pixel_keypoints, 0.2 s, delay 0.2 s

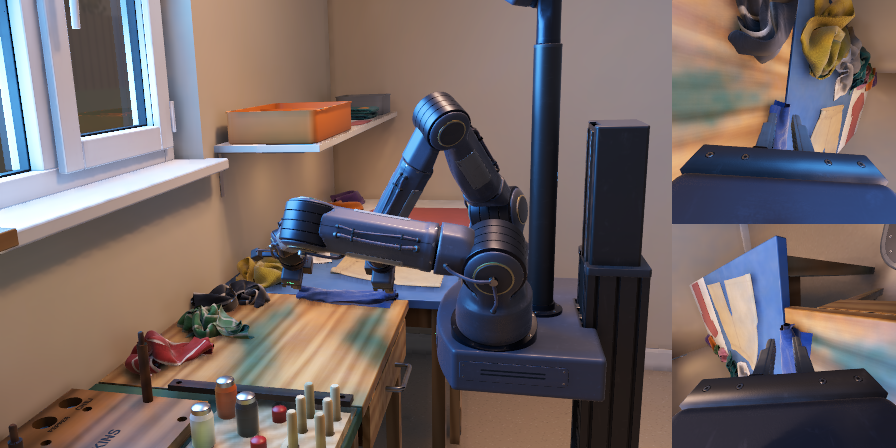R 135 149 1656, 20 50 84, -13 87 -48, 24. L -99 145 1710, 3 50 87, 12 -86 49, 21. Base. Camera 1353, -4 -97 -23

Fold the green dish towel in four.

R546551497553573497552597497 L456548497461569498459593495 B500500500
